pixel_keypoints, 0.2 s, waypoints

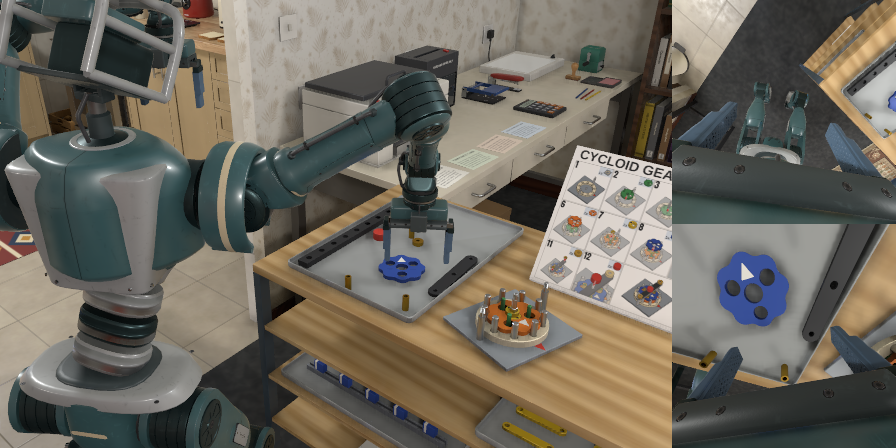R 167 65 1353, 1 89 46, 99 4 -11, 110. L -338 -255 1349, 1 88 47, 98 8 -17, 110. Base. Camera 780, -1 -88 -47

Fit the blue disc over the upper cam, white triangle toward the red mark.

R571464533538538530599540534 L328226500366316500307312500 B500500500
